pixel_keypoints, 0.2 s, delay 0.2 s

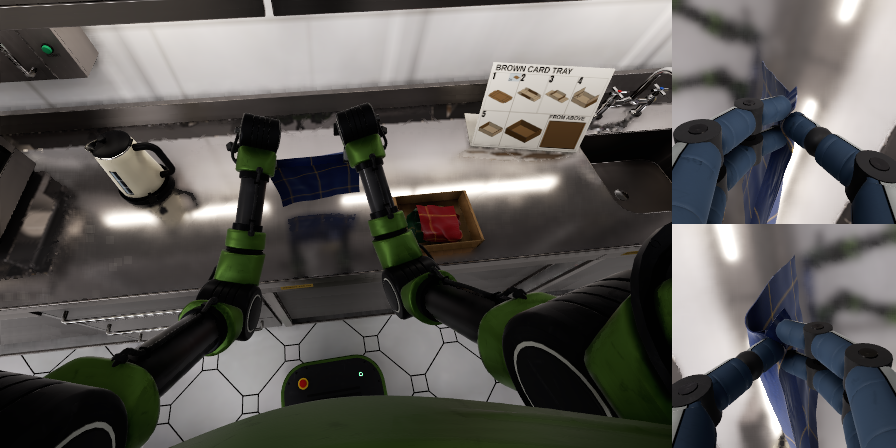R 39 -195 858, -1 33 94, 3 94 -33, 0, tips 0 -9 145, 12 4 146, -12 4 146. L -185 -168 842, -6 34 94, -29 -91 31, 0, tips 0 8 145, 12 -4 146, -12 -4 147. Base. Camera 928, 1 -48 -88

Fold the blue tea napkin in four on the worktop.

R518356503514391503515401503t500511495i500492496m500492496 L428368501434403501435412501t500489495i500508497m500508496 B500498500
